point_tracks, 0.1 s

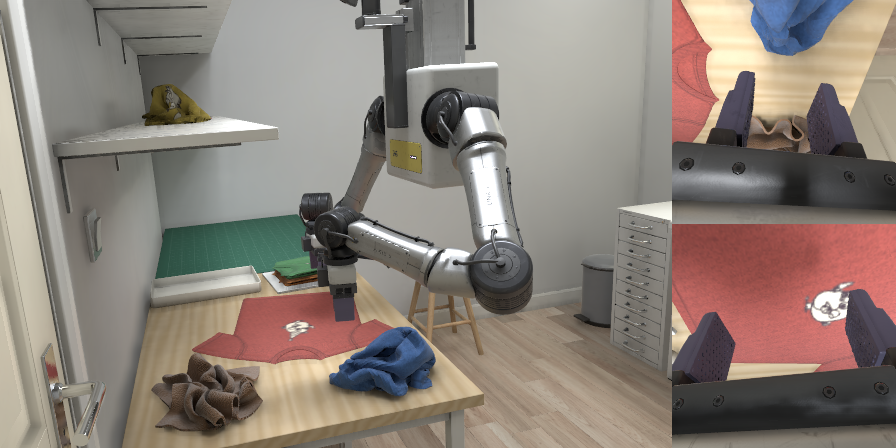R -39 122 1502, 6 97 22, 26 20 -95, 94. L 16 175 1127, 7 97 22, 6 22 -97, 46. Base. Camera 576, -6 -97 -22
0: (317.7, 224.8, 1.476)
1: (316.0, 262.2, 1.556)
2: (325.8, 273.6, 1.448)
10: (339.0, 252.2, 1.100)
11: (343.9, 314.8, 1.095)
12: (341.5, 302.9, 1.159)
base: (0.000, 0.000, 0.000)

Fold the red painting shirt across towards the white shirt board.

0: (310.9, 227.1, 1.454)
1: (310.2, 265.2, 1.531)
2: (318.3, 276.3, 1.429)
10: (337.8, 250.2, 1.119)
11: (342.5, 311.8, 1.114)
12: (340.2, 300.3, 1.178)
